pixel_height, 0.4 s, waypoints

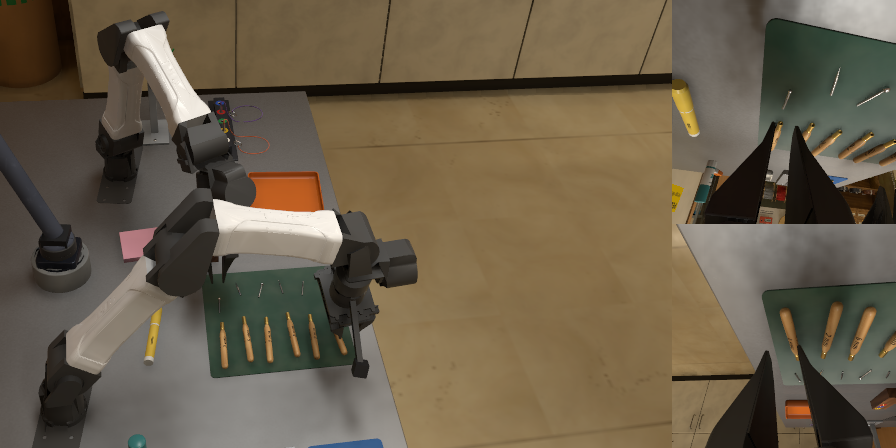R 106 1073 935, -3 90 43, -96 10 -28, 24. L -123 1077 1053, 9 87 -49, 99 -1 17, 16. Camera 1133, 5 66 75, 100 -8 0

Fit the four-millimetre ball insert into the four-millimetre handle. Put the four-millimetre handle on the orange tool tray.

R343345016499495506500 L218296016500505501500
